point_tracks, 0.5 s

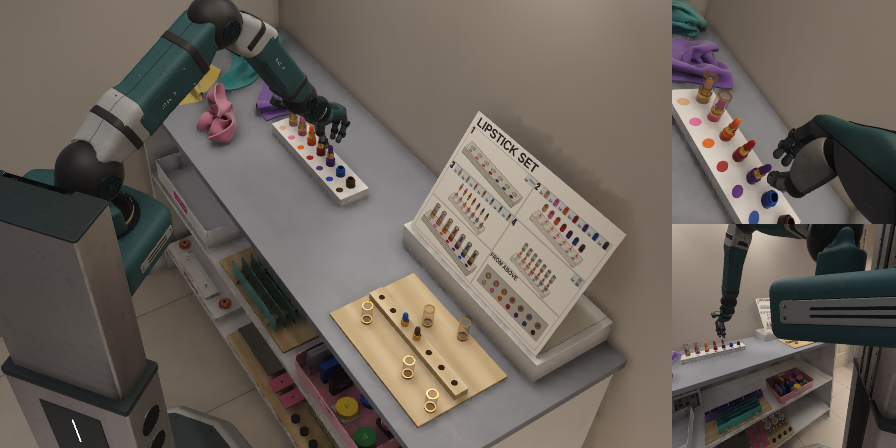R -12 -202 2018, 1 68 73, 66 -56 51, 18, tips 15 31 124, 24 64 125, 6 63 125. Base. Camera 1401, 1 -70 -71
0: (329.1, 99.6, 1.930)
1: (324.7, 142.9, 2.008)
2: (335.1, 135.0, 2.028)
3: (0.015, 0.031, 0.124)
4: (0.024, 0.064, 0.125)
5: (0.006, 0.063, 0.125)
base: (0.000, 0.000, 0.000)

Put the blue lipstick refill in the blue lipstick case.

0: (345.0, 124.9, 1.847)
1: (338.4, 169.0, 1.925)
2: (351.4, 161.7, 1.942)
3: (0.016, 0.030, 0.124)
5: (0.006, 0.064, 0.125)
